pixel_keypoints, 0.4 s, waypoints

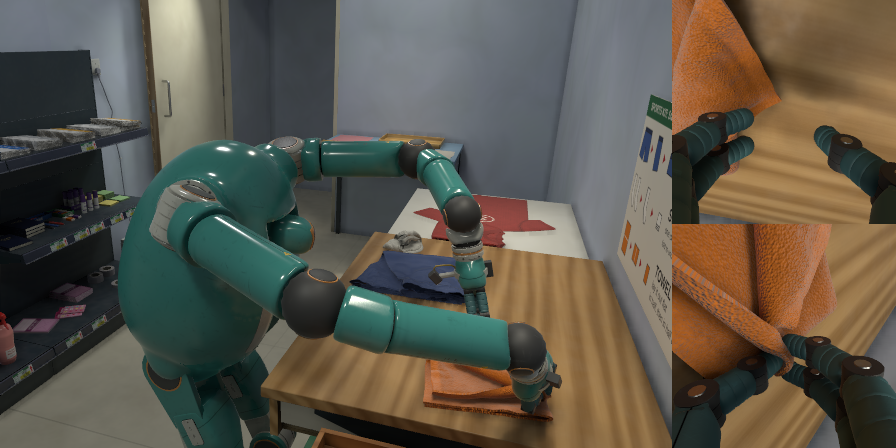R 357 291 955, 41 48 77, 44 -85 30, 0, tips 0 -9 145, 12 6 147, -12 4 147. L 290 205 1103, 20 95 22, 14 -25 96, 44, tips 0 31 146, 12 -30 147, -12 -30 147. Base. Camera 1476, 3 -94 -33

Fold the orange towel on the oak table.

R692717500t500526484i500479488m500480489 L633568499640642495642660503t500495500i500504500m500504500 B500500500
